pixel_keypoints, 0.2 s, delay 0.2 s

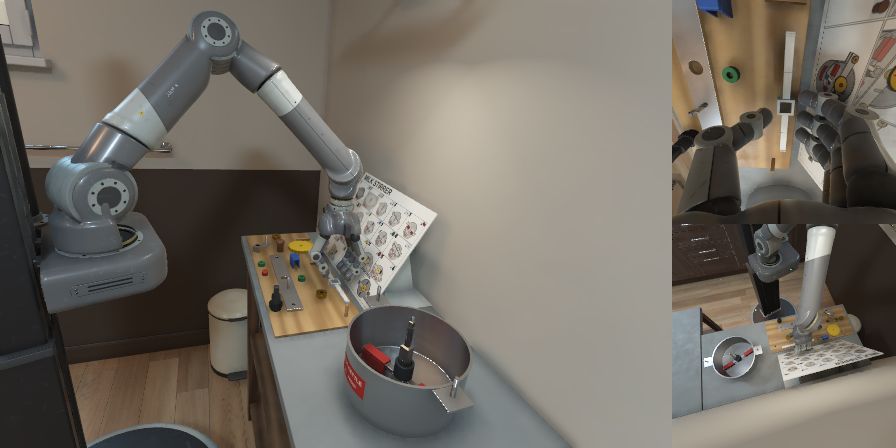R -3 123 983, -9 93 35, 94 -4 35, 32, tips 0 -28 175, 30 27 178, 0 28 177, -30 29 178. Camera 525, 9 -93 -36

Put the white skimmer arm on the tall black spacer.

R502514507488575505508572508t500499501i500500501m500500501r500499500
